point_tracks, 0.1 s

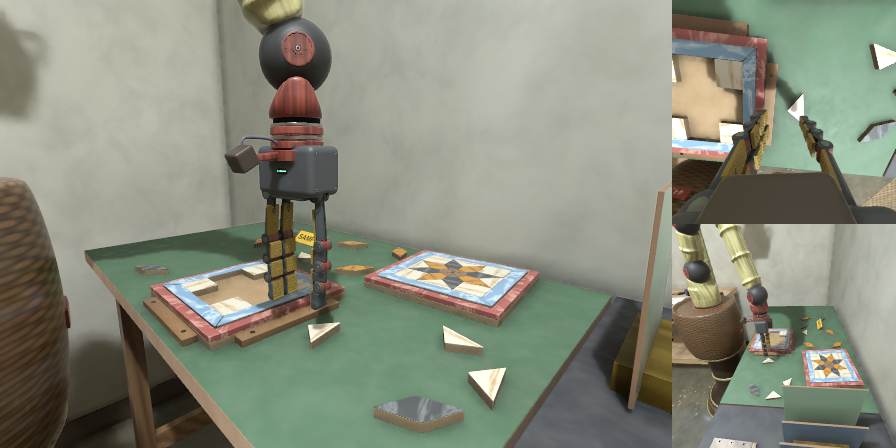R -47 81 459, 0 98 21, 79 13 -60, 51. Camera 1059, 0 -98 -20
0: (297.2, 193.7, 0.434)
1: (280.2, 279.0, 0.480)
2: (319.5, 291.8, 0.437)

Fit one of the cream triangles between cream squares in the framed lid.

0: (315.9, 210.9, 0.430)
1: (297.0, 296.0, 0.475)
2: (339.6, 309.4, 0.434)
